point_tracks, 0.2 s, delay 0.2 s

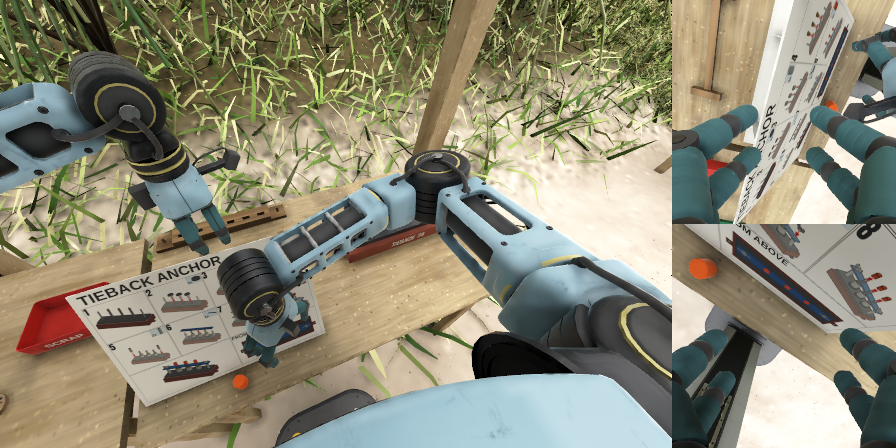R -106 214 482, 1 63 78, 51 -67 54, 81, tips 19 -49 131, 19 49 131, -19 48 131, -19 -48 131. L -216 14 413, 0 64 77, 61 61 -50, 37, tips 18 26 131, 19 -27 131, -19 -26 131, -19 26 131. Base. Camera 676, 0 -64 -77
0: (267.7, 310.0, 0.389)
1: (264.1, 356.2, 0.455)
2: (296.4, 309.4, 0.509)
3: (0.019, -0.049, 0.131)
4: (0.019, 0.049, 0.131)
5: (-0.019, 0.048, 0.131)
6: (-0.019, -0.048, 0.131)
10: (170.7, 175.8, 0.320)
11: (213.3, 242.5, 0.398)
12: (201.7, 221.3, 0.427)
13: (0.018, 0.026, 0.131)
14: (0.019, -0.027, 0.131)
15: (-0.019, -0.026, 0.131)
16: (-0.019, 0.026, 0.131)
base: (0.000, 0.000, 0.000)

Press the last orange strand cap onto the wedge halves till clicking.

0: (208.7, 372.0, 0.375)
1: (208.5, 404.5, 0.446)
2: (256.5, 361.3, 0.490)
4: (0.019, 0.048, 0.131)
5: (-0.019, 0.049, 0.131)
10: (169.9, 175.9, 0.320)
11: (212.8, 242.7, 0.398)
12: (201.2, 221.3, 0.427)
16: (-0.019, 0.026, 0.132)
